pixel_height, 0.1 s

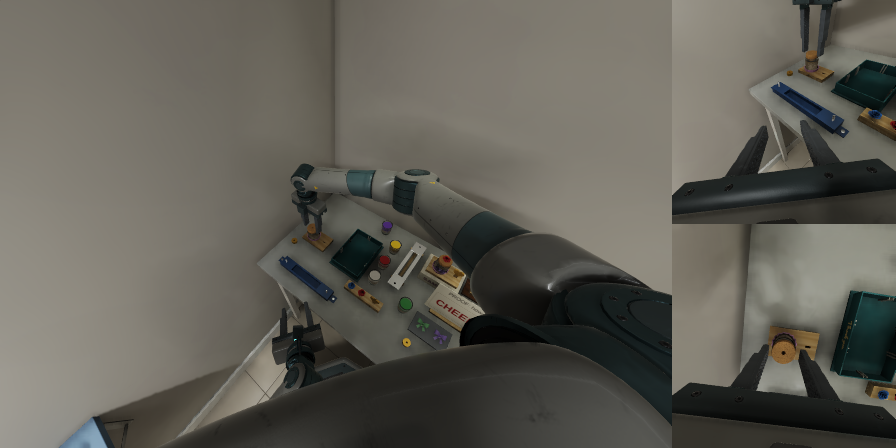R -95 732 551, 1 100 2, 79 0 -61, 56. L -129 738 219, -23 58 78, 96 0 29, 60. Base. Camera 816, 0 79 61, 100 0 0

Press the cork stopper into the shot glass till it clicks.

R312224090499500501500 L295309078 B500500500
